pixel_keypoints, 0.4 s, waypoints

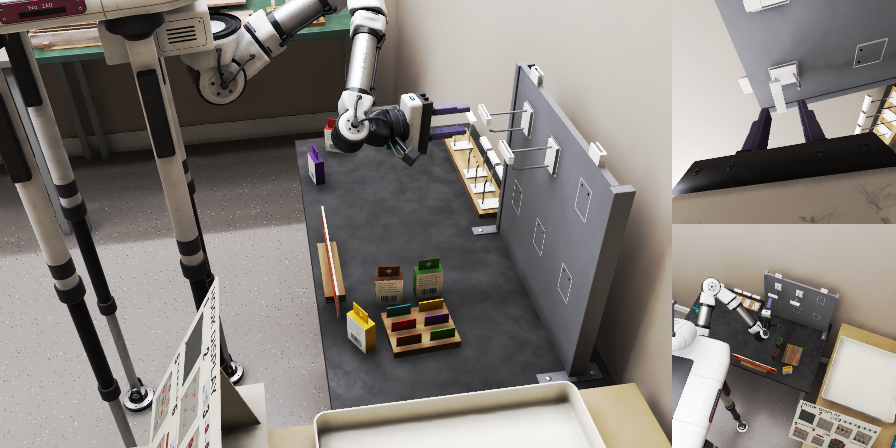R 242 -203 1336, 96 -14 24, -3 80 60, 38. Base. Camera 1769, -5 -78 -62

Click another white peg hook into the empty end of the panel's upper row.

R563329511617323540605361533 B500500500
